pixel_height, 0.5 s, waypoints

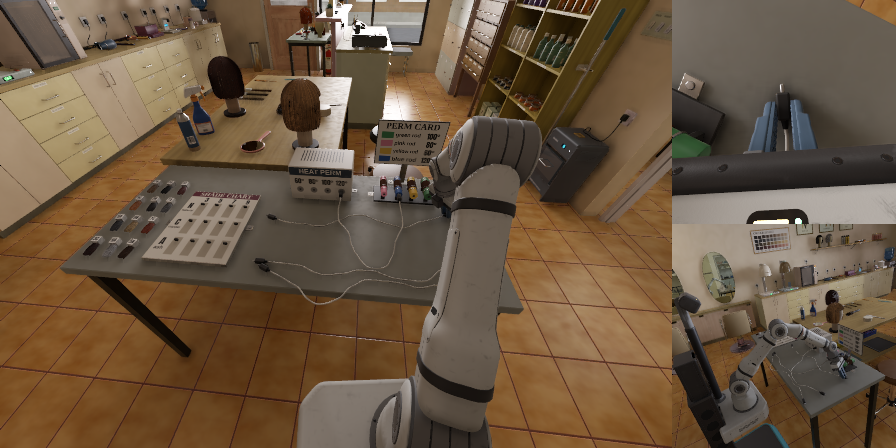R 389 591 672, 36 92 17, 42 0 -91, 13. Base. Camera 609, 0 69 72, 100 0 0

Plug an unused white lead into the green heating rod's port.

R447209028499496500487 B500500500
